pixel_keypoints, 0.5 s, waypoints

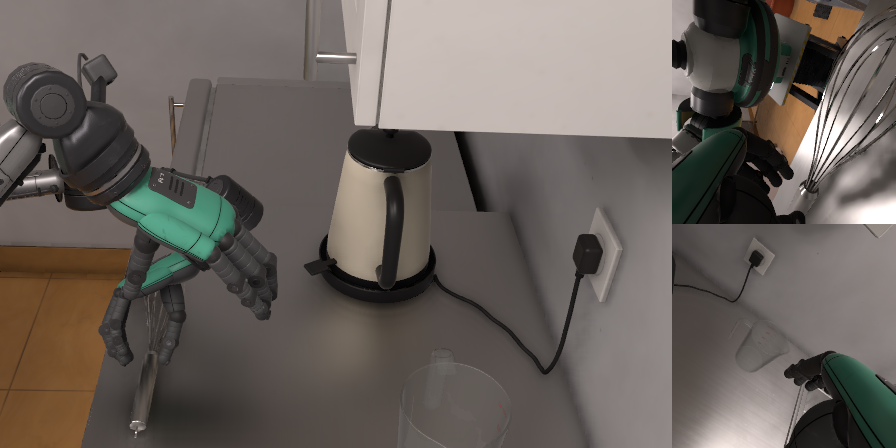R -125 58 758, -6 80 59, 100 3 7, 96, tips 15 -12 123, 21 106 124, 4 106 125, -13 107 122, -28 104 102. L -244 165 1073, -4 100 1, 100 4 5, 32, tips 15 -23 125, 21 -69 125, 4 -70 126, -12 -68 122, -28 -68 109. Camera 821, 6 -80 -59

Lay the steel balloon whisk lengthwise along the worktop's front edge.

R356429500 L337457481378602483287597480t500533500i500466500m500467500r500466500l500466495
